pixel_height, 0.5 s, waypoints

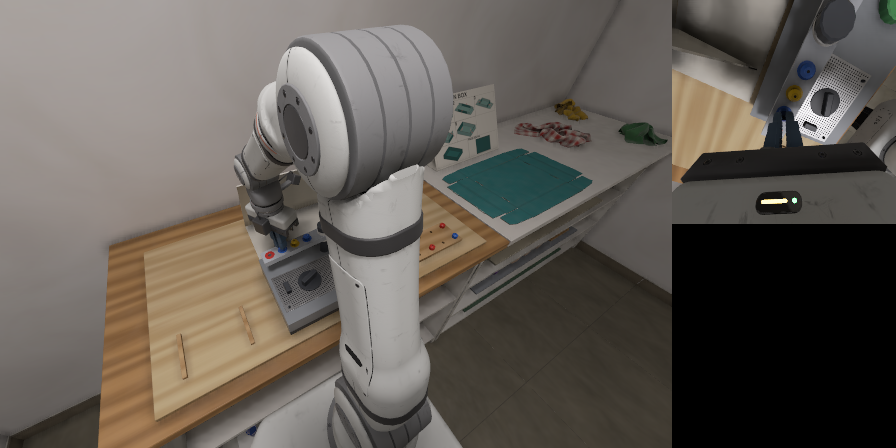R -140 502 460, 5 100 5, 86 -2 -51, 5. Base. Camera 660, 0 69 73, 100 0 0

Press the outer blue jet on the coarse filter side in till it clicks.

R281249133504500493502
